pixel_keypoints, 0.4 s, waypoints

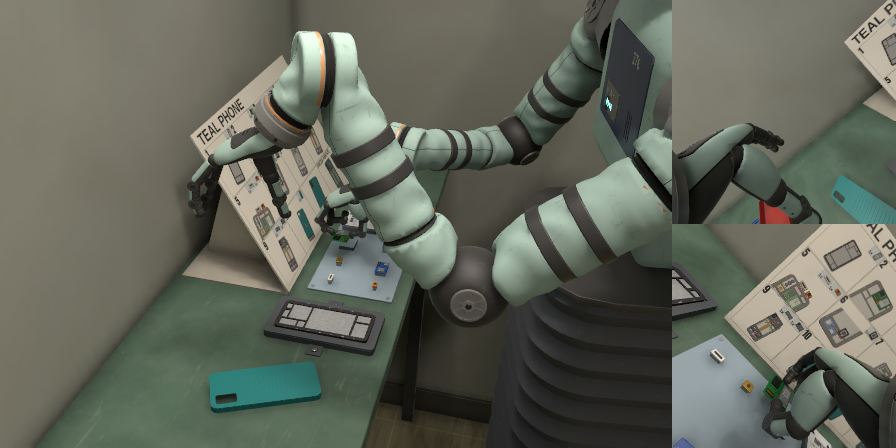R 10 22 1245, -1 86 51, -96 -14 23, 14, tips 15 20 91, 14 57 92, 5 37 56. L -110 -19 837, -1 86 51, 99 7 -9, 81, tips 13 10 103, 18 -89 104, 3 -90 105. Base. Camera 695, 1 -86 -51

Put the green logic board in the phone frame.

R486462434491558438480554436t500505498i501494497m500500498 L399333499447479499364471499 B500500500
